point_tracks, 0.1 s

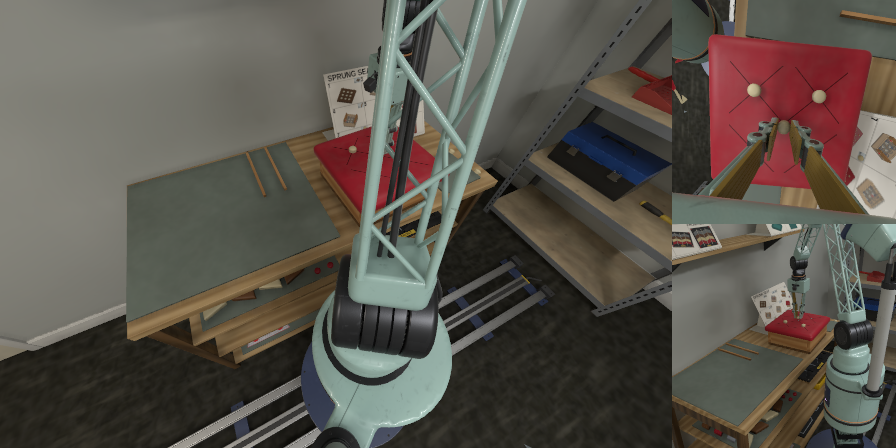R 143 -252 800, 0 59 81, -44 -72 53, 24. Base. Head -58 54. Camera 687, 0 -59 -81
0: (386.5, 107.0, 0.703)
1: (384.1, 147.4, 0.788)
2: (376.6, 139.6, 0.811)
base: (0.000, 0.000, 0.000)
head: (-1.012, 0.944)

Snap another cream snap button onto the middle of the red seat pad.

0: (386.5, 107.8, 0.704)
1: (383.1, 147.0, 0.792)
2: (377.4, 141.0, 0.810)
